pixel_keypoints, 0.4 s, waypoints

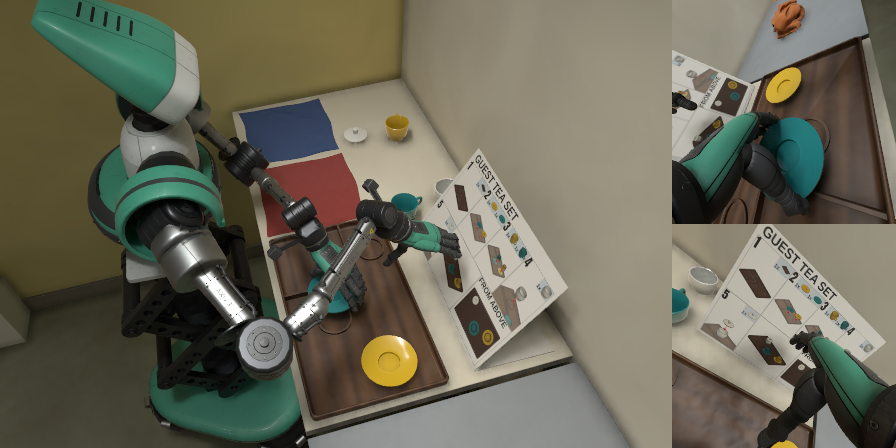R 186 72 1222, 6 66 75, 96 -24 13, 96, tips 15 -28 114, 21 122 114, 4 122 115, -12 123 111, -29 119 91. L -4 162 1309, 5 65 76, -75 -47 46, 96, tips 16 20 118, 21 -115 120, 4 -109 123, -12 -106 122, -28 -103 103. Base. Camera 1142, -5 -66 -75

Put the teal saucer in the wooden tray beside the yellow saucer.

R585494500t501499499m500500500r500500500l500500500 L495587492481610494515652490t498495502i499508503m501502501r501502501l500501500 B500500500
